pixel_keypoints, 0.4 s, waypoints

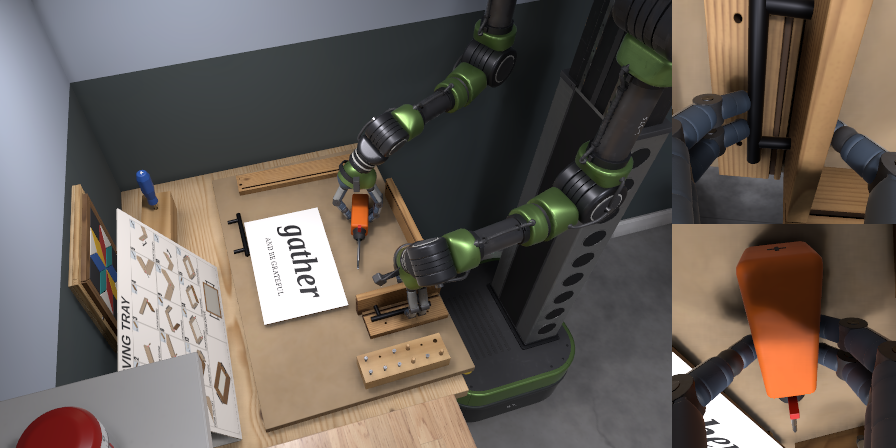R 57 -25 1386, 7 76 65, 100 -1 -9, 35, tips 0 -25 144, 12 27 146, -12 28 146. L 155 161 1228, 2 65 76, -30 -72 62, 45, tips 0 30 145, 12 -31 145, -12 -32 146. Base. Camera 1951, -3 -64 -77

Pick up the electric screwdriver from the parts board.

R520418493514479493530478494t500536480i500468487m500468487 L574563504566596500575624508t500474492i500525492m500526493 B500500500
